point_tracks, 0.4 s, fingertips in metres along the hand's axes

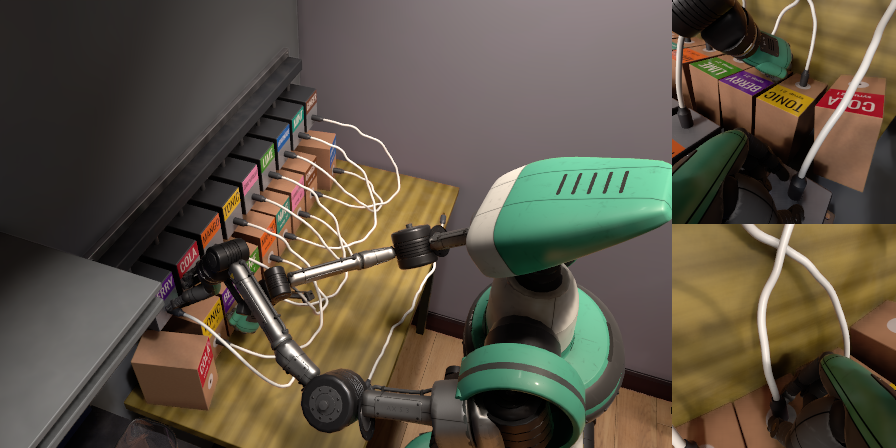R -244 221 1536, -51 -9 85, -24 97 -4, 1, tips 18 37 123, 18 62 126, 7 45 62, -10 44 56, -22 42 51. L -332 170 1268, -84 49 21, -25 -3 -97, 16, tips 16 -25 124, 15 -69 125, 7 -44 73, -10 -39 63, -22 -40 58. Base. Camera 1264, 0 -73 -68
0: (257.8, 321.2, 1.434)
1: (239.7, 306.1, 1.537)
2: (237.6, 314.2, 1.536)
3 thumb: (0.018, 0.037, 0.123)
4 index: (0.018, 0.062, 0.126)
5 middle: (0.007, 0.045, 0.062)
6 ring: (-0.010, 0.044, 0.056)
7 little: (-0.022, 0.042, 0.051)
10: (222.4, 276.8, 1.243)
11: (171.8, 305.0, 1.251)
12: (180.5, 303.2, 1.285)
13 thumb: (0.016, -0.025, 0.124)
14 index: (0.015, -0.069, 0.125)
15 middle: (0.007, -0.044, 0.073)
16 ring: (-0.010, -0.039, 0.063)
17 little: (-0.022, -0.040, 0.058)
base: (0.000, 0.000, 0.000)

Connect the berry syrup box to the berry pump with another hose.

0: (259.6, 321.6, 1.436)
1: (240.7, 306.5, 1.538)
2: (238.2, 315.5, 1.537)
3 thumb: (0.018, 0.036, 0.123)
4 index: (0.017, 0.063, 0.126)
5 middle: (0.007, 0.046, 0.062)
7 little: (-0.021, 0.042, 0.051)
10: (220.7, 277.1, 1.246)
11: (170.4, 305.4, 1.254)
12: (179.1, 303.7, 1.288)
14 index: (0.015, -0.068, 0.125)
15 middle: (0.006, -0.043, 0.074)
16 ring: (-0.010, -0.040, 0.066)
base: (0.001, 0.000, 0.000)
